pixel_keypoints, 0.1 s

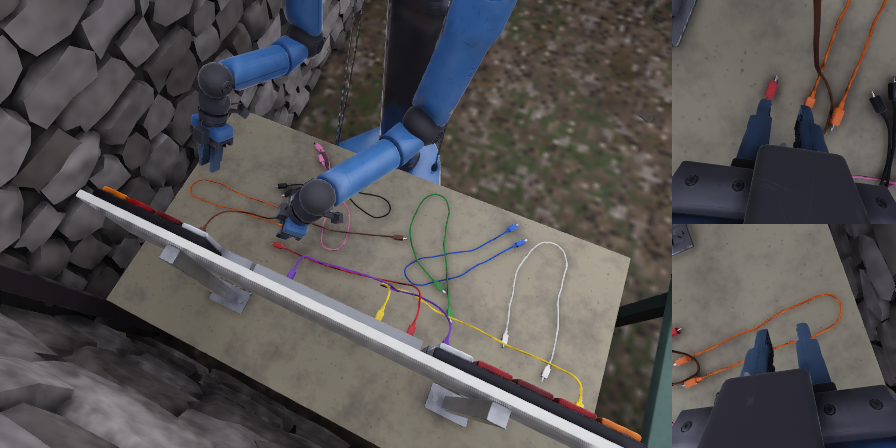R -323 -156 1038, -26 72 64, -81 -53 26, 26. L -130 12 1025, -41 30 86, 18 -90 40, 26. Base. Camera 1042, -5 -37 -93

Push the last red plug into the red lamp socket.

R377346500 L459507524447508523441532526 B500500500
